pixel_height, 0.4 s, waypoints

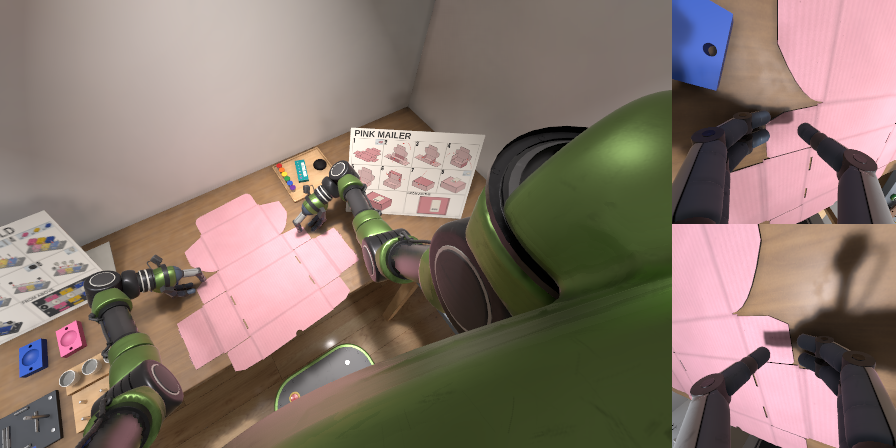R -101 880 485, -32 93 -20, 79 38 48, 30, tips 0 -24 145, 12 23 147, -12 23 147. L -437 880 285, 32 93 19, 79 -37 48, 30, tips 0 24 145, 12 -23 146, -12 -23 147. Base. Camera 914, 0 87 49, 100 0 0

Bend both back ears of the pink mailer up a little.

R305226035501500500501t500500500i500499500m500500500 L195283034500500500499t500500501i500500500m500500500 B500500500
